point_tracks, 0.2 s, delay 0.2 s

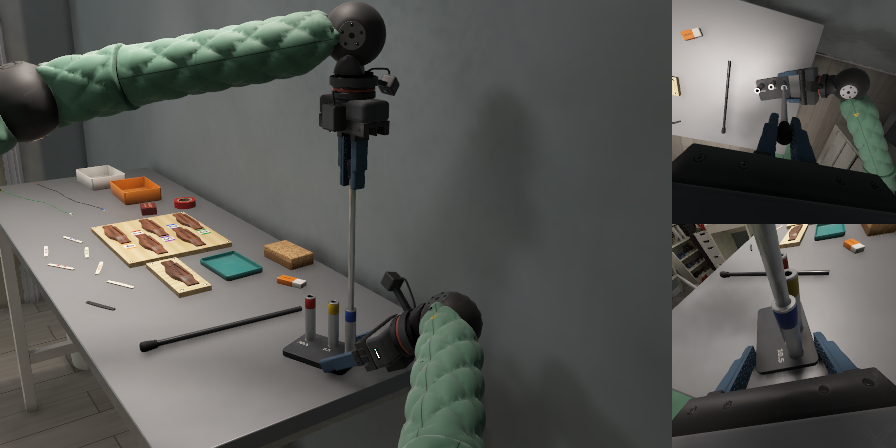R 13 209 1057, -73 33 60, 54 -26 80, 80. L 24 -67 975, -1 95 32, 57 26 -78, 17. Camera 545, 1 -95 -31
0: (401.4, 335.2, 0.985)
1: (325.9, 365.1, 1.017)
2: (358.6, 339.4, 1.096)
10: (352.5, 97.1, 0.937)
11: (358.6, 180.7, 0.960)
12: (344.0, 175.6, 0.989)

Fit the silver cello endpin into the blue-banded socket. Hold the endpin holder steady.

0: (401.3, 335.2, 0.985)
1: (327.5, 363.7, 1.021)
2: (356.9, 340.6, 1.092)
10: (352.7, 110.2, 0.942)
11: (355.4, 191.7, 0.973)
12: (347.5, 188.8, 0.988)
